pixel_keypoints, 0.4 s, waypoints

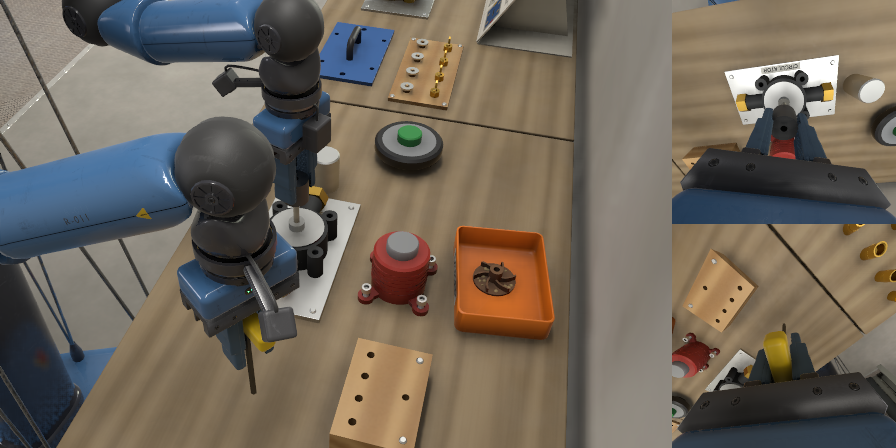R -86 117 670, -1 72 70, -79 42 -45, 22. L -53 -52 890, -1 72 69, 55 -57 61, 32. Base. Camera 711, 2 -72 -70

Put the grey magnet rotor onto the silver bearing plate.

R401554500420671493403685507 L457360530464462516455475538 B500501500
